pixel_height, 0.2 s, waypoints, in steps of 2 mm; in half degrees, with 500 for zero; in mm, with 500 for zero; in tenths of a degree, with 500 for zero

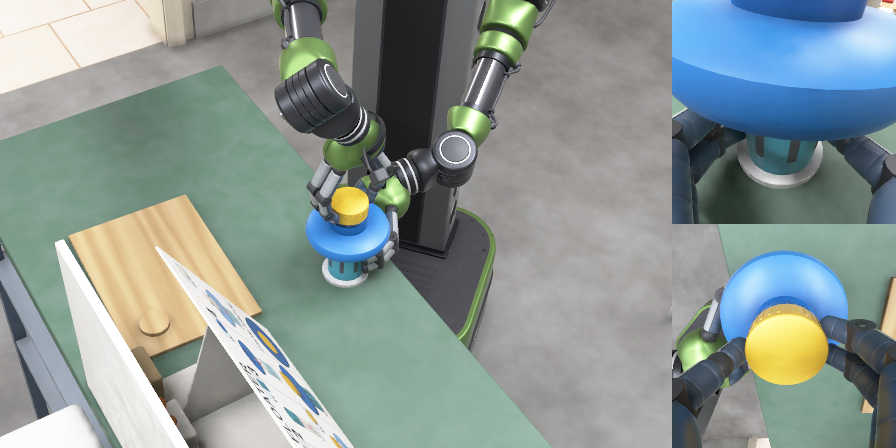R 48 1098 1114, -2 100 0, -86 -2 -52, 50, tips 0 -33 145, 12 33 146, -12 34 146. L 49 1210 1121, -47 23 -85, -88 0 48, 49, tips 0 33 144, 12 -33 146, -12 -33 146. Base. Camera 2145, 2 72 70, 100 -3 0

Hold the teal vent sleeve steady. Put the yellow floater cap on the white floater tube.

R349204522499560500485t500514498i500489498m500487497 L348254464501500500486t500479494i500518496m500519495 B500501500
